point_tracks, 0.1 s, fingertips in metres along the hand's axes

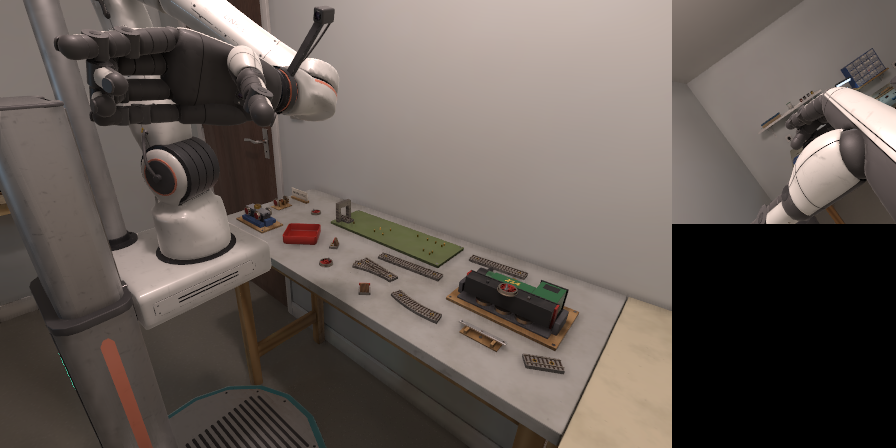R -148 -129 326, 5 54 -84, -94 -25 -21, 126, tips 21 -15 175, 27 148 177, 6 116 173, -18 125 174, -39 137 151. Camera 1376, -2 -91 -42
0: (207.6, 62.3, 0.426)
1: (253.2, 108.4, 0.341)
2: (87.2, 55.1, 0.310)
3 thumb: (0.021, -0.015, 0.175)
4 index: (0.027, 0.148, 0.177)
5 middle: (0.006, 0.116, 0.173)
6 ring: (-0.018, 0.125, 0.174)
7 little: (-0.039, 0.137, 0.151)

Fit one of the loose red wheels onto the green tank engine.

0: (207.3, 62.5, 0.426)
1: (237.8, 104.0, 0.338)
2: (104.5, 61.1, 0.313)
4 index: (0.022, 0.148, 0.176)
5 middle: (0.009, 0.062, 0.113)
6 ring: (-0.015, 0.056, 0.099)
7 little: (-0.029, 0.052, 0.105)
